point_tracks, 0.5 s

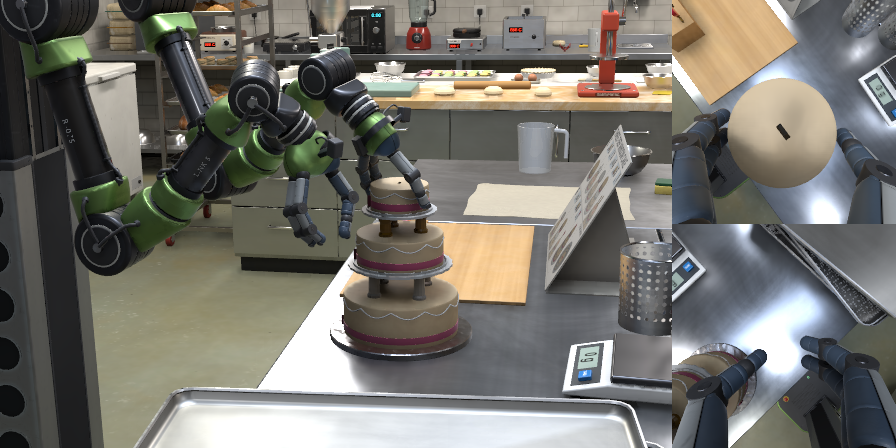R -10 11 1521, 23 97 -2, -79 18 -58, 36, tips 0 -27 145, 12 26 147, -12 26 146. L 105 -52 1738, 35 81 46, 58 20 -79, 114, tips 0 66 146, 12 -65 147, -12 -65 147. Base. Camera 656, -2 -97 -26
0: (309.4, 152.3, 1.523)
1: (342.9, 227.3, 1.537)
2: (312.9, 234.2, 1.505)
3: (0.000, -0.027, 0.145)
4: (0.012, 0.026, 0.147)
5: (-0.012, 0.026, 0.146)
10: (373.3, 132.2, 1.683)
11: (422.8, 199.5, 1.685)
12: (372.9, 185.9, 1.791)
13: (0.000, 0.066, 0.146)
14: (0.012, -0.065, 0.147)
15: (-0.012, -0.065, 0.147)
base: (0.000, 0.000, 0.000)

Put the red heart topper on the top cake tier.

0: (309.4, 152.4, 1.523)
1: (343.0, 227.5, 1.537)
2: (312.7, 234.3, 1.504)
5: (-0.012, 0.026, 0.147)
10: (377.3, 94.9, 1.708)
11: (421.3, 161.2, 1.718)
12: (376.0, 152.8, 1.806)
13: (0.000, 0.054, 0.146)
14: (0.012, -0.054, 0.147)
15: (-0.012, -0.054, 0.147)
